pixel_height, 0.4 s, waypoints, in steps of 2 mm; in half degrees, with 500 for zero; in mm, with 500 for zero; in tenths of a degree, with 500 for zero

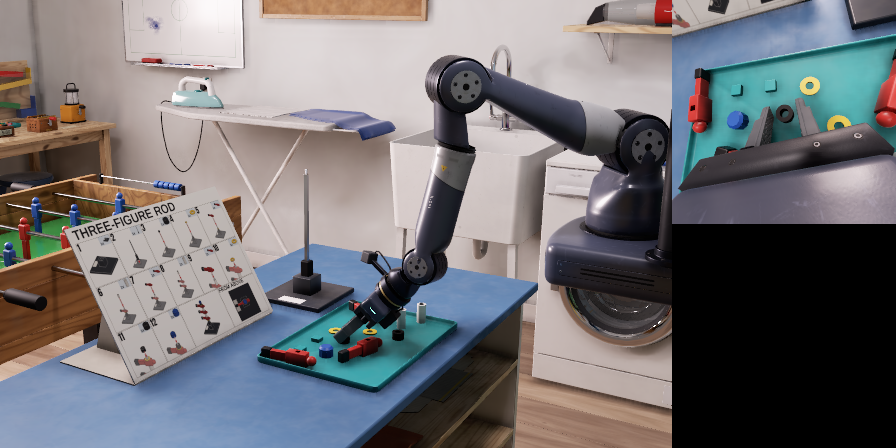R 18 642 1567, -66 70 25, 36 1 93, 34. Base. Camera 1407, 0 26 97, 100 0 0

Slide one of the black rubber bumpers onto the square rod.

R344332382500500500497 B500500500
